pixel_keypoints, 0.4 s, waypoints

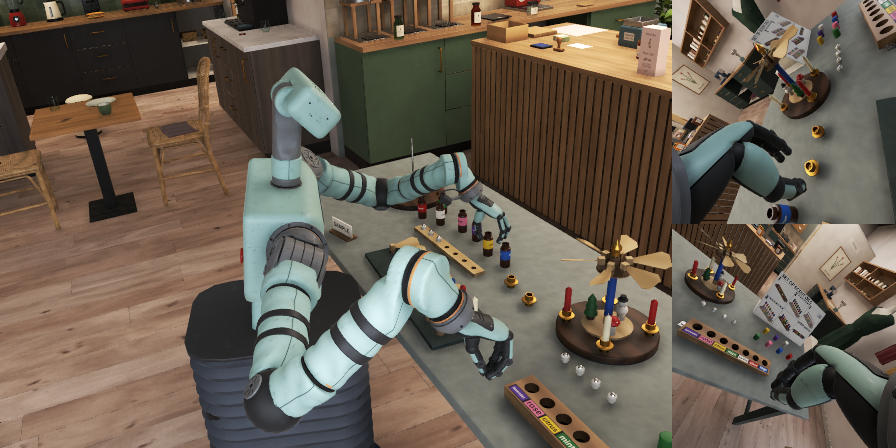R 222 213 904, 9 88 46, 100 -9 -4, 0, tips 12 36 104, 18 44 105, 3 41 105. L 394 34 1568, 10 88 46, -90 -12 41, 34, tips 13 -16 105, 18 -62 106, 3 -63 106. Base. Camera 928, -10 -89 -45

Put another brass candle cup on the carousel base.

R649610502641712501654711501t500504499i500498499m500499499 L652454501639515502663520500t500501500i500500500m500501500 B509471500
